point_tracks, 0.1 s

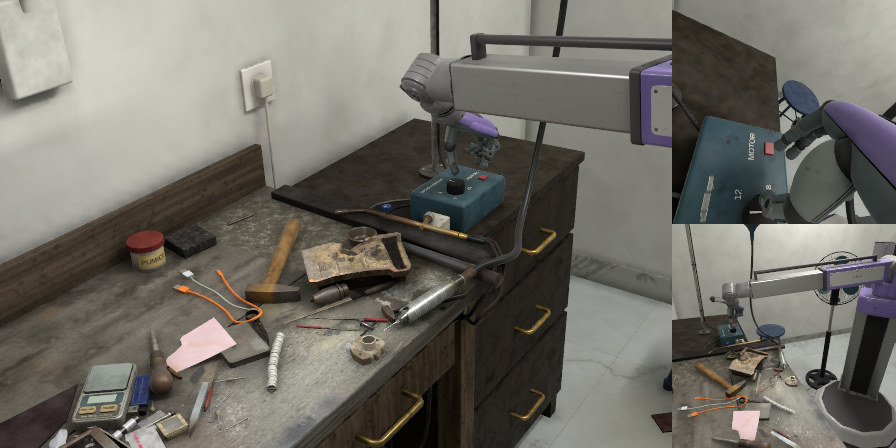R 251 -114 1484, 3 84 54, 90 -26 35, 43, tips 14 18 122, 24 76 123, 6 76 123, -8 29 71, -17 31 62. Camera 669, -7 -88 -46
0: (472.1, 104.3, 1.420)
1: (453.8, 166.7, 1.473)
2: (481.8, 159.0, 1.496)
3: (0.014, 0.018, 0.122)
4: (0.024, 0.076, 0.123)
5: (0.006, 0.076, 0.123)
6: (-0.008, 0.029, 0.071)
7: (-0.017, 0.031, 0.062)

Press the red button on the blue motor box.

0: (484.4, 103.4, 1.440)
1: (465.4, 164.9, 1.494)
2: (493.3, 157.4, 1.517)
4: (0.023, 0.077, 0.123)
6: (-0.008, 0.030, 0.074)
7: (-0.017, 0.031, 0.068)
